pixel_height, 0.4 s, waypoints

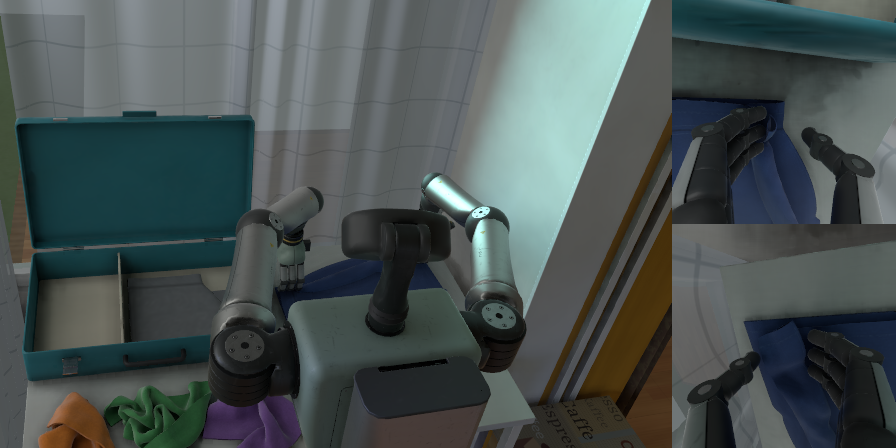R 394 1283 1652, -6 96 27, 27 27 -92, 55, tips 0 -37 145, 23 35 147, 0 36 147, -23 35 147. L 29 1284 1470, -1 100 7, -29 -7 96, 41, tips 0 30 145, 23 -28 147, 0 -29 146, -23 -31 147. Base. Camera 1320, 8 59 80, 99 -13 0

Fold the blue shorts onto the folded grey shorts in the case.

R409244040508500502501t500500500i500501500m500500500r500500500 L285274039504500501497t500500500i500500500m500502500r500502500 B500500500
